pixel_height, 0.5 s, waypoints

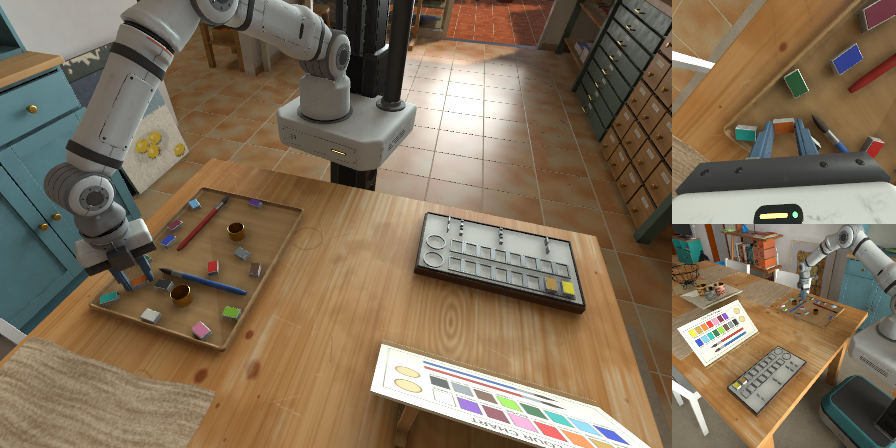R -384 551 406, -1 100 0, 81 1 58, 29. Camera 574, 1 70 72, 100 -1 0

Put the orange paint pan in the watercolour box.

R140266061500497500498
